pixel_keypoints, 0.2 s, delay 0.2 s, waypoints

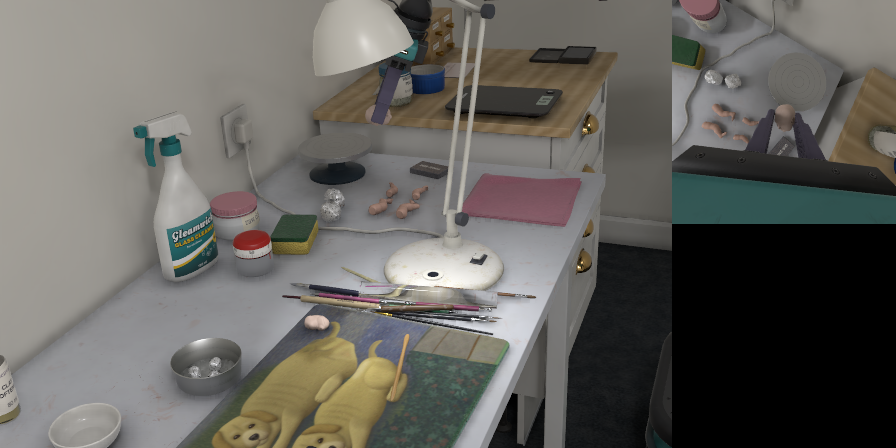R 84 -216 1644, -28 81 51, 11 -50 86, 35. Camera 656, -8 -90 -43

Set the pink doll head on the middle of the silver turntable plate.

R540240518518330518522316515
